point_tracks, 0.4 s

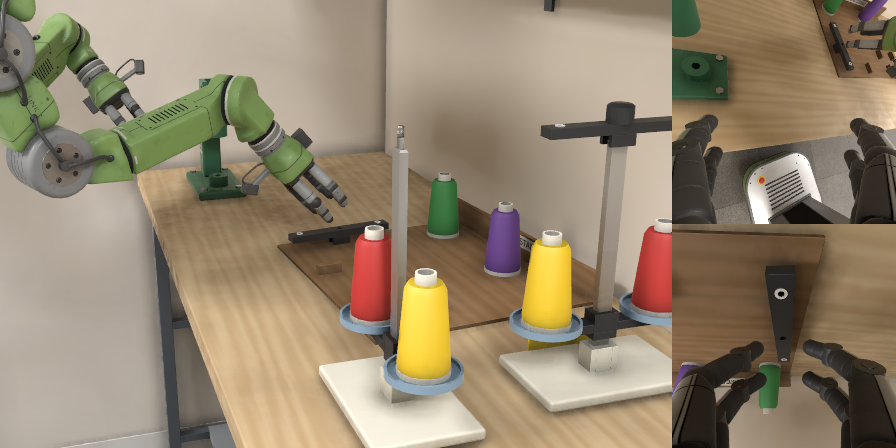R -16 -35 1521, 59 64 49, -42 -27 87, 38, tips 18 -27 147, 18 27 146, -18 27 146, -18 -27 146. L -363 -161 1697, 63 78 4, 12 -5 -99, 126, tips 18 74 147, 18 -74 147, -18 -74 147, -18 74 147. Base. Camera 516, -1 -95 -31
0: (282.6, 155.6, 1.462)
1: (332.7, 207.1, 1.496)
2: (318.9, 198.5, 1.546)
3: (0.018, -0.027, 0.147)
4: (0.018, 0.027, 0.146)
5: (-0.018, 0.027, 0.146)
6: (-0.018, -0.027, 0.146)
10: (107.0, 91.0, 1.692)
11: (143.3, 133.9, 1.625)
12: (149.9, 145.0, 1.769)
13: (0.018, 0.074, 0.147)
14: (0.018, -0.074, 0.147)
15: (-0.018, -0.074, 0.147)
16: (-0.018, 0.074, 0.147)
base: (0.000, 0.000, 0.000)

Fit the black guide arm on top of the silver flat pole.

0: (292.7, 166.8, 1.474)
1: (342.2, 217.6, 1.508)
2: (328.2, 208.8, 1.558)
10: (107.0, 91.0, 1.692)
11: (143.3, 134.0, 1.625)
12: (149.9, 145.0, 1.770)
